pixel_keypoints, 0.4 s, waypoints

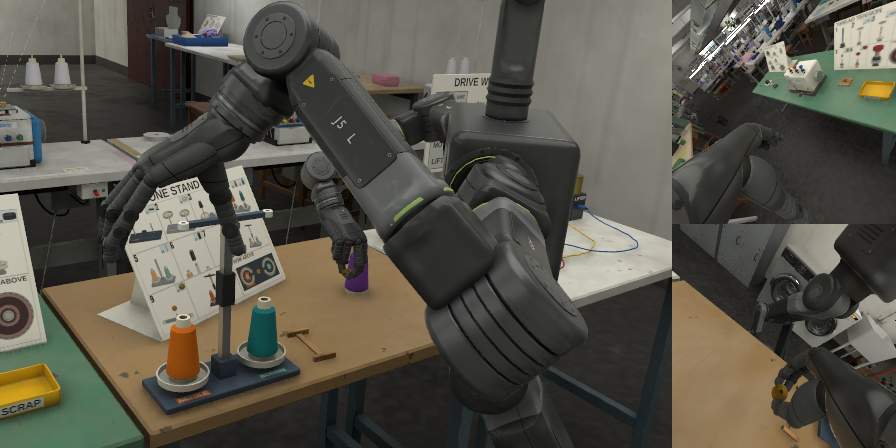R 25 99 1526, -8 94 32, 63 30 -72, 16, tips 15 30 124, 24 61 125, 6 61 125, -10 43 56, -22 41 51. L -158 20 711, -7 94 33, 99 1 16, 96, tips 15 12 123, 21 -106 124, 4 -106 125, -13 -107 122, -28 -104 102. Base. Camera 711, 7 -94 -32

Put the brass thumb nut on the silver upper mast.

R494437447487519445493524451t502517495i498491497m500494497r500500500l501499501 L341350500400529500282527500 B500500500
